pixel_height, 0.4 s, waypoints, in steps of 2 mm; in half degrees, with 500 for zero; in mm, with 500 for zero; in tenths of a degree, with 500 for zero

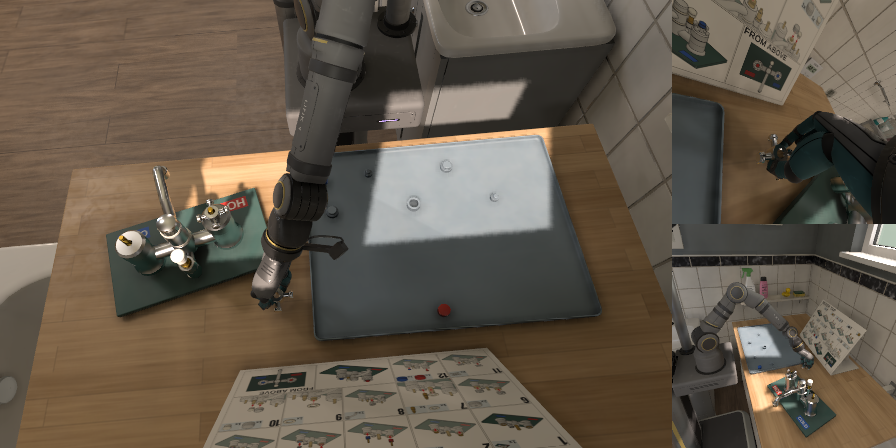R -126 721 195, 0 100 0, -64 0 -77, 9, tips 13 25 104, 12 56 105, 6 38 53. Base. Camera 1600, -3 91 41, 100 3 0

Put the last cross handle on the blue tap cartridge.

R187254490500487499491t501515495i502486496m500500500 B500500500
